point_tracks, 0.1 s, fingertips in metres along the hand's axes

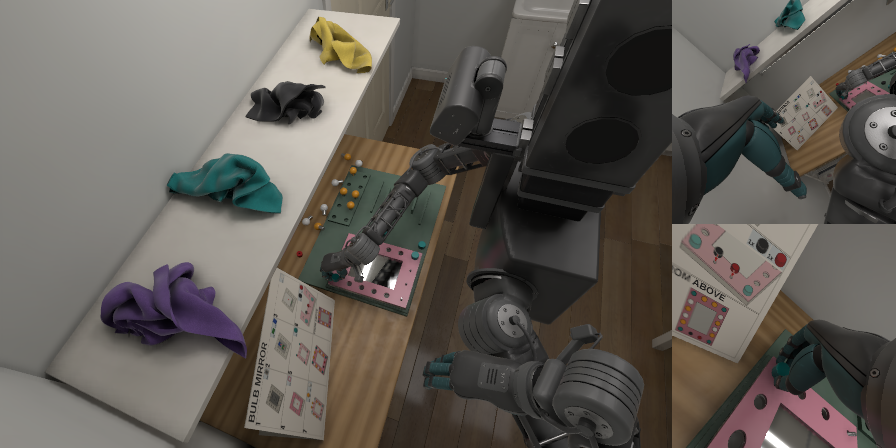R -1 180 1310, 11 54 84, -97 -11 20, 17, tips 14 31 124, 24 64 125, 6 63 125, -10 42 56. L 214 252 617, 11 54 84, 93 25 -28, 96, tips 15 12 123, 21 -106 124, 4 -106 125, -13 -107 122. Base. Camera 1250, -11 -54 -84
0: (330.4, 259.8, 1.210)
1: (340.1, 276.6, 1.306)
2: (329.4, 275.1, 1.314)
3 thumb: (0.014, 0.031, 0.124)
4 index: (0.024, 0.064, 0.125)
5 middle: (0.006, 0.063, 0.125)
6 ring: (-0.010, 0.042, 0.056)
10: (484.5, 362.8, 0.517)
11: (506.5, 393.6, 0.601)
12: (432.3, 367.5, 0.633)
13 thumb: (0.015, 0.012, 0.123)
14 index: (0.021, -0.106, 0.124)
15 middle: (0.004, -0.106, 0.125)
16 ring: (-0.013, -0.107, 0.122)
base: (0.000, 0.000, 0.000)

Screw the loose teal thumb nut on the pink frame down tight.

0: (329.9, 259.9, 1.210)
1: (337.0, 277.5, 1.306)
2: (332.0, 274.0, 1.315)
3 thumb: (0.016, 0.044, 0.120)
4 index: (0.022, 0.056, 0.123)
5 middle: (0.006, 0.057, 0.122)
6 ring: (-0.010, 0.041, 0.057)
10: (484.3, 362.9, 0.517)
11: (506.3, 393.6, 0.601)
12: (432.2, 367.4, 0.633)
